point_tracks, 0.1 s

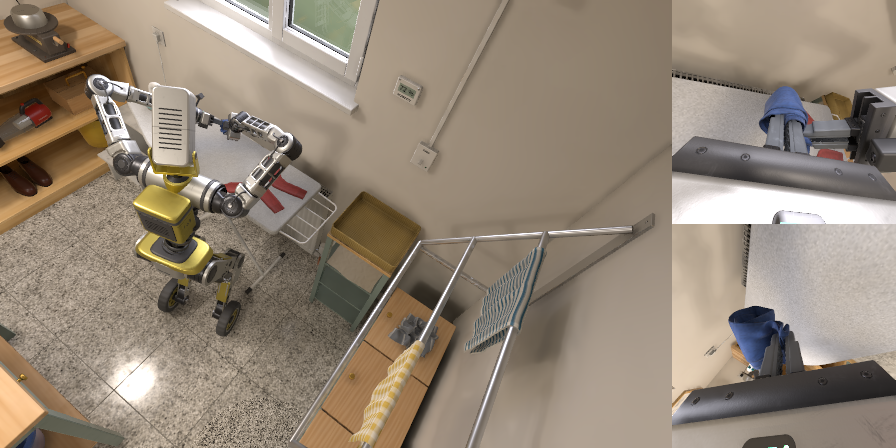R -500 -426 1659, -53 1 85, -5 100 -4, 6. L -517 -466 1671, 77 13 63, 55 38 -75, 4. Base. Camera 2195, 18 -57 -80
0: (234.8, 124.8, 1.558)
1: (227.3, 128.2, 1.660)
2: (226.9, 133.8, 1.659)
10: (198.5, 115.0, 1.596)
11: (225.2, 123.6, 1.663)
12: (223.5, 122.7, 1.680)
base: (0.000, 0.000, 0.000)

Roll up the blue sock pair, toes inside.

0: (234.6, 125.2, 1.559)
1: (227.1, 129.5, 1.661)
2: (226.9, 133.7, 1.661)
10: (198.6, 114.8, 1.594)
11: (225.3, 123.4, 1.661)
12: (223.9, 122.7, 1.676)
